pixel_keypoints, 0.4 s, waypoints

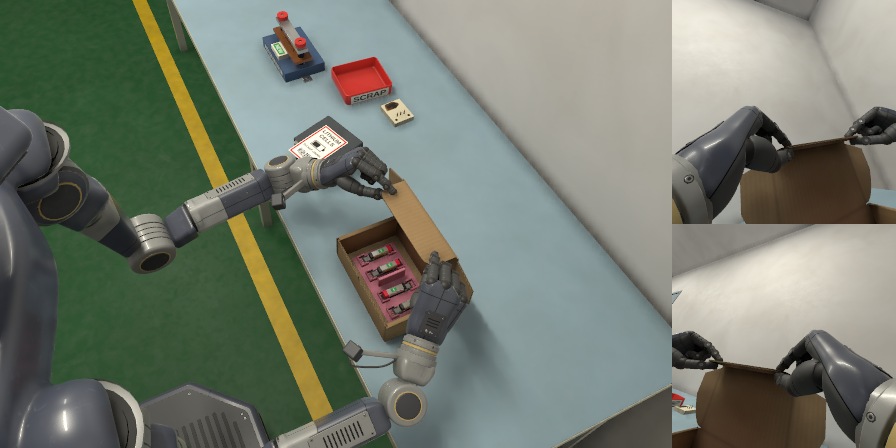R 167 63 967, 20 -67 71, 30 -65 -70, 0, tips 15 39 124, 18 53 126, 6 45 63, -10 43 56, -22 42 51. L 98 -60 1053, 86 51 -10, -30 65 70, 0, tips 15 -39 124, 18 -53 125, 6 -45 63, -10 -43 56, -22 -42 51. Base. Camera 1032, -1 -57 -82

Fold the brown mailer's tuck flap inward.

R590637504593561506598550506t499508497i501486495m500500500r500500500l500500500 L497404503549459505553447505t499493497i501511496m500501500r500500500l501501501 B500500500
